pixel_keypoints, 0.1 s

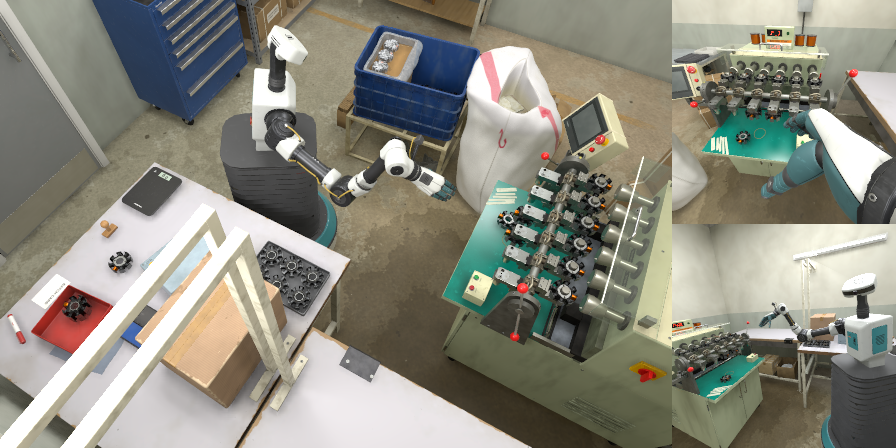R 367 -146 1672, 42 7 90, 77 51 -40, 96, tips 16 -9 124, 21 102 125, 4 103 125, -12 103 122, -27 100 105. Base. Camera 2469, 0 -53 -85

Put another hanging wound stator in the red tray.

R594429500588426500616449499t500500500i500501500m500500500r500500500l500502500 B538478513
